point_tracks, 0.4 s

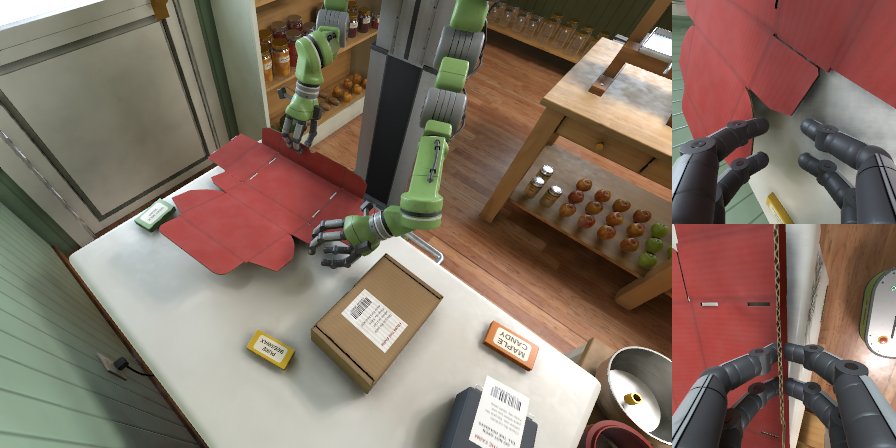R -110 -219 992, -23 76 61, 54 -42 73, 0, tips 18 -6 146, 18 5 143, -18 5 143, -18 -6 146. L -34 61 812, -80 35 49, 59 60 53, 28, tips 19 22 146, 18 -22 146, -18 -22 146, -18 22 146. Base. Camera 1623, 5 -59 -81
0: (303.5, 104.5, 0.919)
1: (293.9, 146.5, 0.985)
2: (298.2, 144.6, 0.999)
3: (0.018, -0.006, 0.146)
4: (0.018, 0.005, 0.143)
5: (-0.018, 0.005, 0.143)
6: (-0.018, -0.006, 0.146)
10: (363.7, 231.7, 0.753)
11: (326.5, 255.1, 0.825)
12: (313.8, 243.5, 0.799)
13: (0.019, 0.022, 0.146)
14: (0.018, -0.022, 0.146)
15: (-0.018, -0.022, 0.146)
16: (-0.018, 0.022, 0.146)
base: (0.000, 0.000, 0.000)

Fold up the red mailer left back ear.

0: (303.3, 105.1, 0.920)
1: (293.9, 146.9, 0.986)
2: (298.3, 145.0, 1.001)
3: (0.018, 0.025, 0.123)
4: (0.018, -0.035, 0.110)
5: (-0.018, -0.034, 0.111)
6: (-0.018, 0.034, 0.115)
10: (349.2, 225.7, 0.760)
11: (314.5, 249.1, 0.834)
12: (301.2, 237.4, 0.809)
14: (0.018, -0.021, 0.146)
16: (-0.018, 0.021, 0.146)
